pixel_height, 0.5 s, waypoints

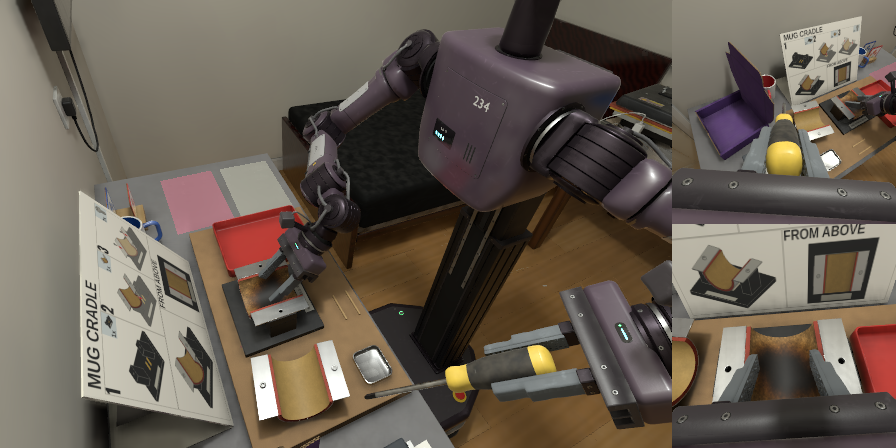R -87 634 504, -63 71 -31, -44 -1 90, 58. L 191 346 183, -78 62 8, 10 0 99, 29. Base. Camera 735, 5 67 74, 100 -8 0

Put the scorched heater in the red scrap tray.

R270283103500500500522 L502370389500500500471 B500500500
